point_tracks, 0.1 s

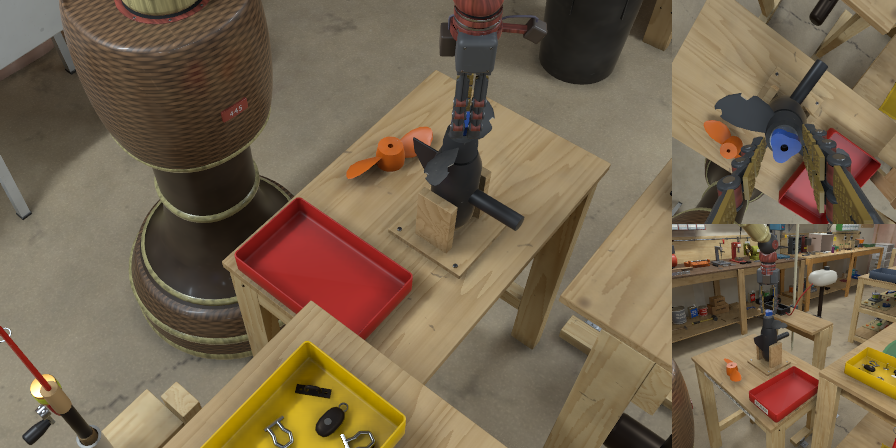R 197 -168 1183, 5 59 81, -6 81 -58, 43. Camera 1162, -4 -59 -81
0: (471.7, 52.6, 1.086)
1: (463.2, 98.1, 1.202)
2: (464.9, 128.1, 1.165)

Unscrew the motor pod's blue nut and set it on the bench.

0: (471.5, 52.1, 1.087)
1: (469.0, 98.4, 1.200)
2: (458.4, 127.0, 1.166)
